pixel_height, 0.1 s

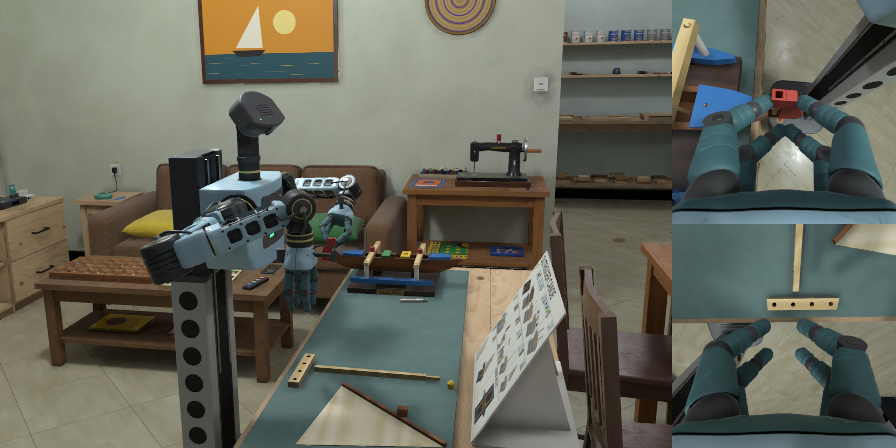R -86 526 1484, 0 100 0, -21 0 -98, 26, tips 19 -21 131, 19 21 131, -19 21 131, -19 -21 131. L -21 565 2161, -27 67 -69, -96 -16 22, 23, tips 19 20 131, 19 -19 131, -19 -4 131, -19 7 131. Base. Camera 687, 0 23 97, 100 2 0

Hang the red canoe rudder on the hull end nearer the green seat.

R301301162500500500501t500500500i500500500m500500500r500500500 L332243115500500500485t500490497i500517494m500516491r500485492 B500500500
